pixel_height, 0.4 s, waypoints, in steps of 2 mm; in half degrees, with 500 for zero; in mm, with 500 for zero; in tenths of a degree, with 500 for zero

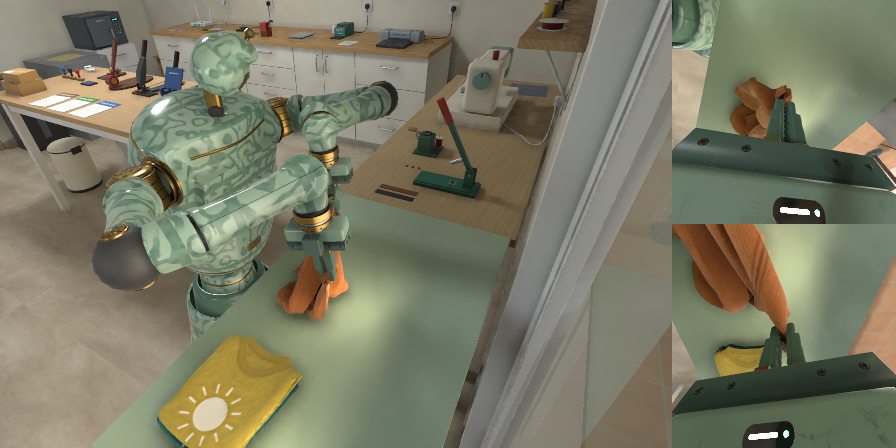R -38 523 548, 13 99 -7, 96 -14 -22, 8. L -26 522 781, 11 99 -8, 97 -13 -22, 3. Base. Camera 1492, -2 59 81, 100 4 0

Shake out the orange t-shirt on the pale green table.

R322261501496506493499 L339193502497506493498 B500500500
